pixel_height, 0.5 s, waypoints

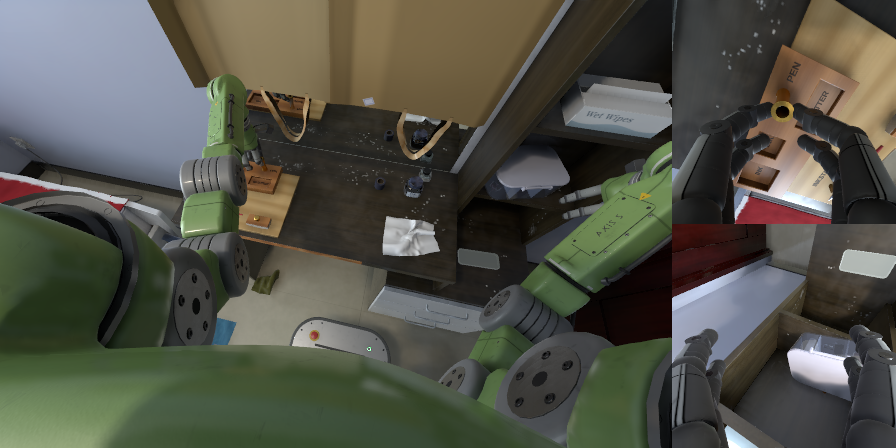R 597 480 293, 46 84 29, -88 46 9, 126, tips 18 -74 147, 18 74 147, -18 74 147, -18 -74 147. L -275 685 587, 0 100 0, 18 0 -98, 14, tips 19 13 147, 18 -16 148, -18 -23 146, -18 23 147. Base. Camera 774, 0 89 45, 100 0 0

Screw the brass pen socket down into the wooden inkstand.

R609202295 L255157090500557500486t500486494i500516495m500500500r500500500 B500500500
